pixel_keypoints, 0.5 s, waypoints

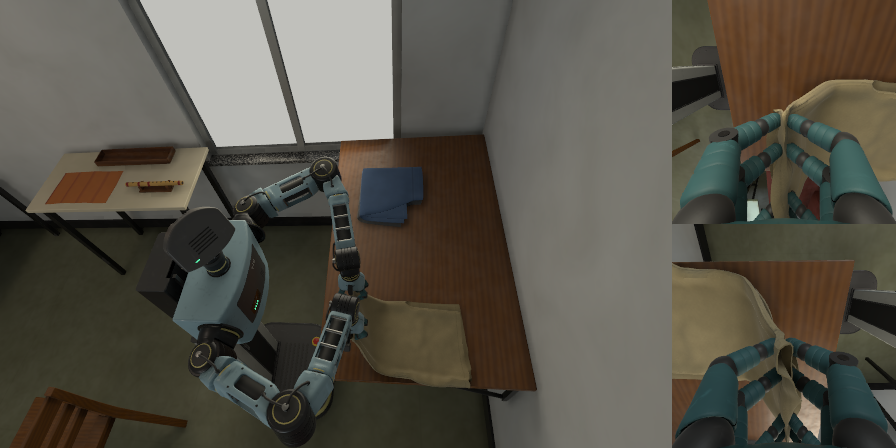R 54 341 1207, 13 53 84, -99 1 15, 1, tips 18 -10 128, 19 7 127, -19 7 127, -19 -8 128. L 61 238 1281, 12 62 78, 99 -1 -15, 3, tips 18 10 128, 19 -10 129, -19 -8 128, -19 8 128. Base. Camera 1326, -13 -57 -81

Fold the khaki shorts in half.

R528634472533653475529653474t500518491i500476485m500475484r500526484 L528570475532598478528598477t500484492i500527483m500526484r500474484 B500500500
